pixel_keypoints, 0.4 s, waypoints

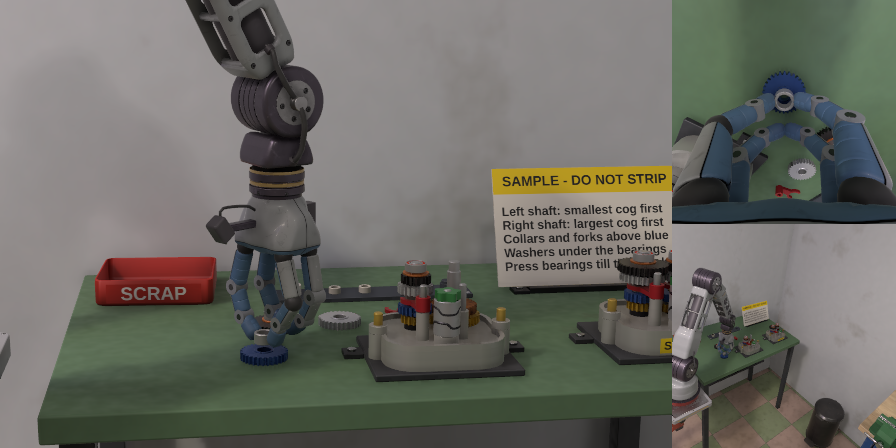R -65 114 1235, -1 98 22, -71 -16 68, 16, tips 18 -15 146, 18 17 146, -18 6 143, -18 -6 143. Camera 406, 0 -98 -21

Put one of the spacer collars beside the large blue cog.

R440505501448665505434658497t500510496i500486495m500494497r500506498
